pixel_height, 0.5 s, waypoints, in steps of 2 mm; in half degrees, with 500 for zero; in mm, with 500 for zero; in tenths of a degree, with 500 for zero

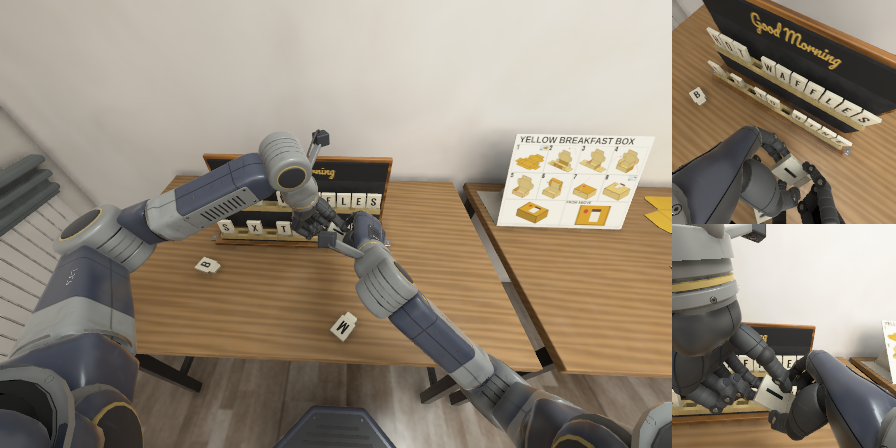R 17 427 377, -43 75 50, 41 -33 85, 23, tips 14 20 124, 16 71 125, 7 45 63, -10 42 56, -22 42 51. L -3 412 380, 66 75 -3, 63 -58 -52, 42, tips 15 -18 124, 23 -76 126, 6 -75 125, -10 -40 67, -21 -39 59. Base. Camera 1417, 0 72 69, 100 0 0

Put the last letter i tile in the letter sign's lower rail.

R343232495500500500485t503517497i502483496m500500500r499501500l500500500 L334227502500500500458t504468496i497512499m498508500r500500500l500500500 B500500500
